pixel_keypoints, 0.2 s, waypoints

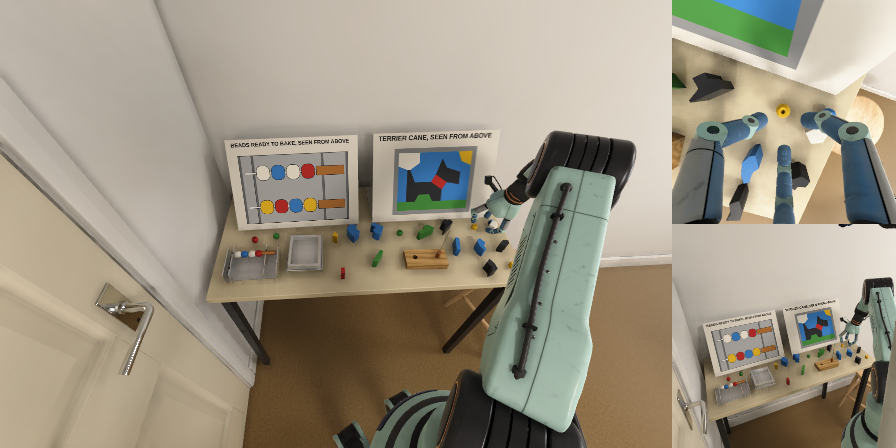R 491 -9 937, -9 45 89, 98 17 2, 44, tips 0 -30 147, 26 15 146, -26 15 147. Base. Camera 1519, 0 -66 -75

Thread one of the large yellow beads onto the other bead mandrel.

R662469526633495523648499523t500504500i496497500m504497500 B500500500
